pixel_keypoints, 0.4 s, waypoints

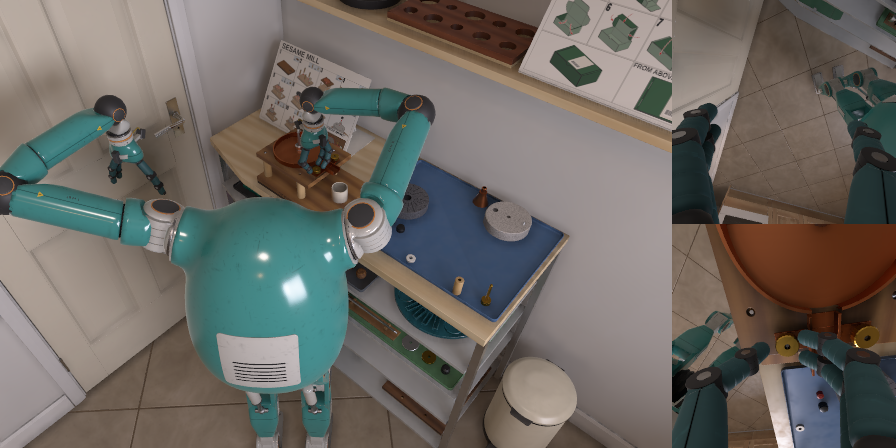R -64 -177 1602, 0 68 73, 72 -51 48, 28, tips 0 -23 145, 12 22 147, -12 23 146. L -538 -111 1426, 1 69 73, 93 26 -26, 126, tips 0 75 145, 12 -74 147, -12 -74 147. Base. Camera 1198, 0 -69 -73

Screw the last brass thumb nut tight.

R478365499481422494478404504t500500500i500500500m500500500 L290386500
